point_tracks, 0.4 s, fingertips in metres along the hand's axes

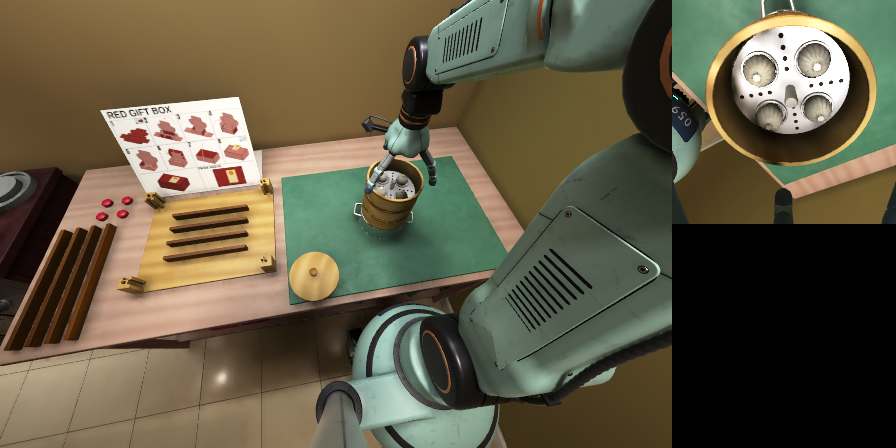R 154 -133 578, 0 48 87, 78 -55 30, 142, tips 0 -94 140, 79 46 141, -80 46 140. Base. Camera 705, 0 -49 -87
0: (407.9, 132.1, 0.473)
1: (371.7, 187.0, 0.554)
2: (416.0, 156.8, 0.602)
3 thumb: (0.000, -0.094, 0.140)
4 index: (0.079, 0.046, 0.141)
5 middle: (-0.080, 0.046, 0.140)
base: (0.000, 0.000, 0.000)

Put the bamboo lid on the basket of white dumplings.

0: (381.9, 150.6, 0.448)
1: (348.0, 205.4, 0.528)
2: (396.2, 172.3, 0.577)
3 thumb: (0.000, -0.093, 0.140)
4 index: (0.080, 0.047, 0.140)
5 middle: (-0.081, 0.047, 0.140)
